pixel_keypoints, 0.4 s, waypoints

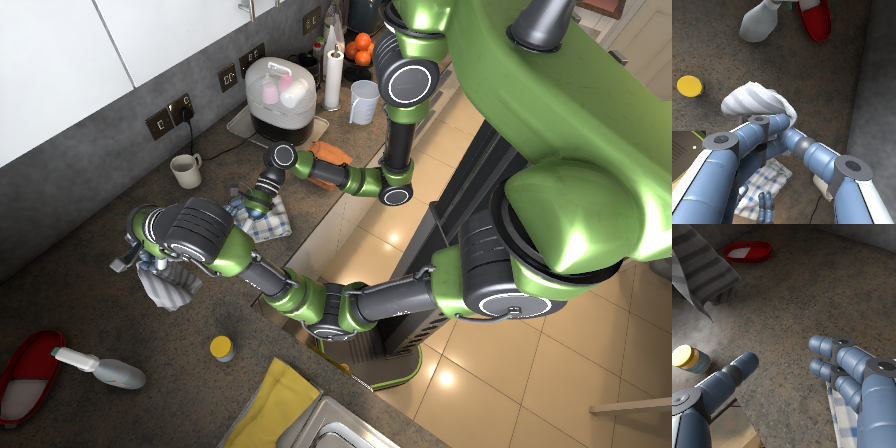R -287 12 898, -75 59 31, -35 -74 57, 45, tips 0 -31 146, 12 30 147, -12 30 147. L -361 66 649, -50 46 74, -75 -65 -10, 0, tips 0 5 145, 12 -4 147, -12 -4 146. Base. Camera 1903, 9 -54 -84

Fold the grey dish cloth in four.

R422462517392516500386490497t500500500i500500500m500500500 L296490545290524543297534543t500473482i500524487m500521487 B500500500
